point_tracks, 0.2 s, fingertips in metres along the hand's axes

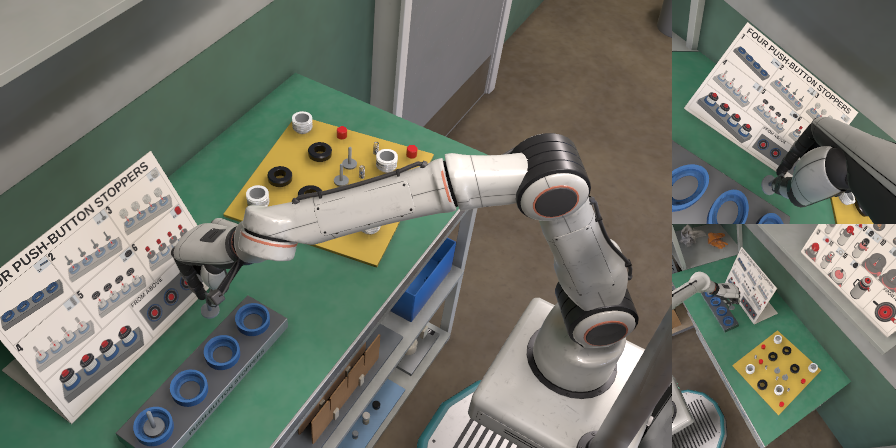R -234 128 1325, -5 64 77, -82 -47 33, 0, tips 21 54 177, 23 79 179, 9 62 97, -14 59 87, -30 57 78. Base. Camera 1201, 0 -67 -74
0: (200.5, 253.4, 1.233)
1: (210.4, 296.3, 1.322)
2: (202.1, 290.8, 1.328)
3 thumb: (0.021, 0.054, 0.177)
4 index: (0.023, 0.079, 0.179)
5 middle: (0.009, 0.062, 0.097)
6 ring: (-0.014, 0.059, 0.087)
7 little: (-0.030, 0.057, 0.078)
base: (0.000, 0.000, 0.000)

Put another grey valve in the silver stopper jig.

0: (189.9, 277.5, 1.200)
1: (200.8, 320.3, 1.288)
2: (192.3, 314.6, 1.295)
3 thumb: (0.022, 0.060, 0.176)
4 index: (0.024, 0.074, 0.177)
6 ring: (-0.014, 0.058, 0.087)
7 little: (-0.030, 0.057, 0.079)
